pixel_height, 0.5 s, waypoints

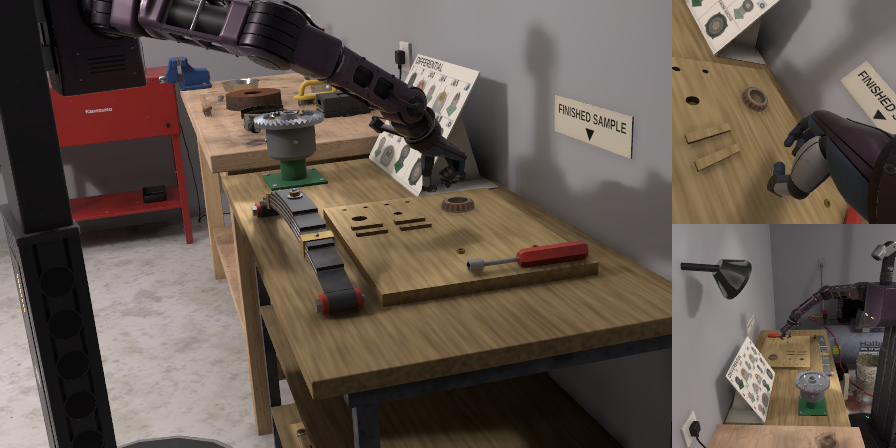R 162 412 1434, 0 100 0, 78 0 62, 13, tips 14 21 90, 14 58 91, 5 36 63, -8 34 56, -18 33 50. Base. Camera 514, -2 31 95, 100 7 0

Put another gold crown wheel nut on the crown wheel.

R440190103500500500501t500500499m500500500r500500500l500500500 B493426457
